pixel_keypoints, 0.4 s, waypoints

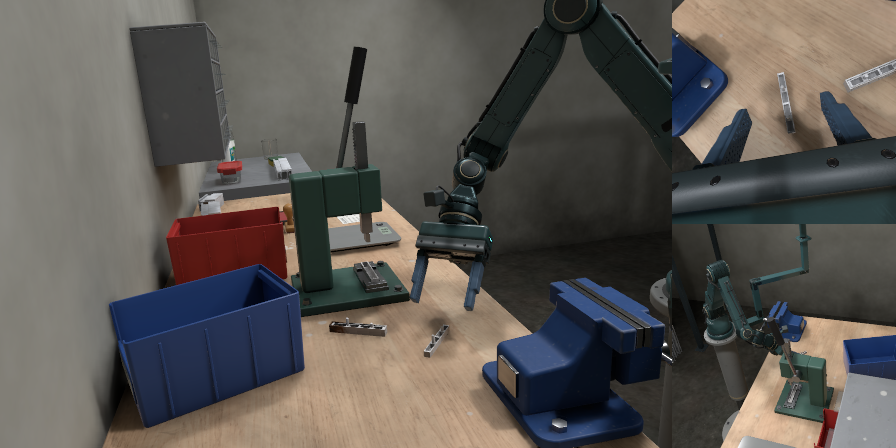R 165 115 827, -28 89 -36, -86 -7 50, 76. Camera 418, -9 -96 -28

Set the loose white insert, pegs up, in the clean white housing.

R616548493631661492572645492
